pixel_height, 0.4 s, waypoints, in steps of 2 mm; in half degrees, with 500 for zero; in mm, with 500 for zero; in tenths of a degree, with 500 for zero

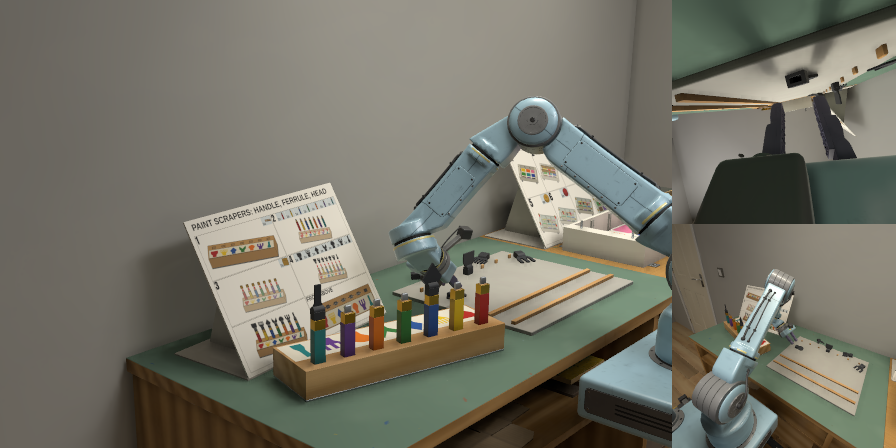R 252 622 1838, 52 67 54, -69 -5 73, 30. Base. Camera 1526, 0 26 97, 100 0 0

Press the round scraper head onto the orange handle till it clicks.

R455282451497556510499 B500500500
